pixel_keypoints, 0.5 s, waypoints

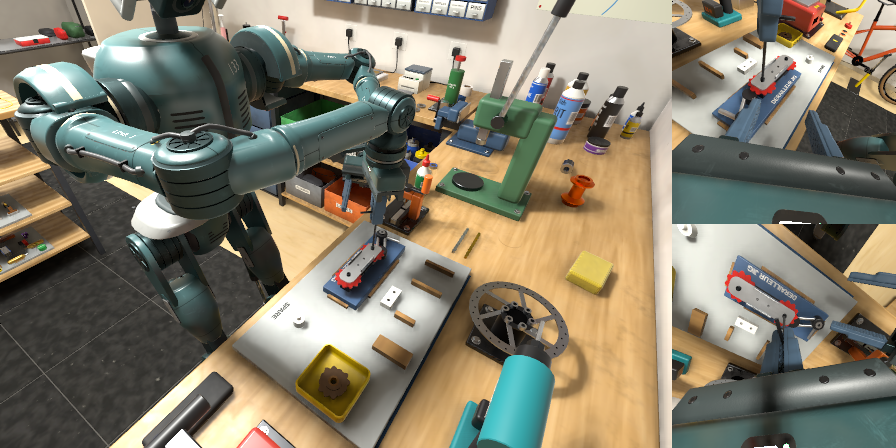R 79 -15 661, -3 78 63, -16 -63 76, 3. L 54 -36 766, -20 91 -37, -98 -16 13, 60. Base. Camera 557, 3 -77 -64

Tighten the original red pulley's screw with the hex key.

R547411506541495509538488502 L531408500 B500500500
